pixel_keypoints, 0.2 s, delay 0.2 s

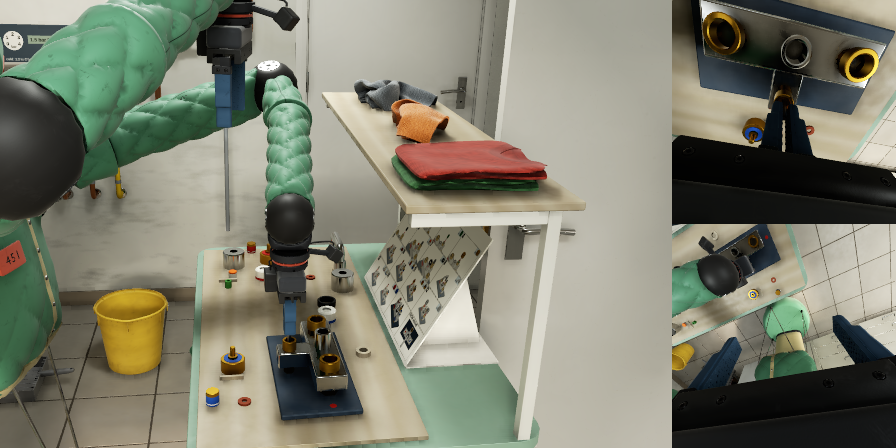R -151 -165 1063, -3 94 34, -3 34 -94, 110. L -84 186 1335, -2 94 34, 15 34 -93, 6. Camera 1593, 3 -94 -35

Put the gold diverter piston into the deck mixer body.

R394201500402316500388343500 L453561500454658497452644504
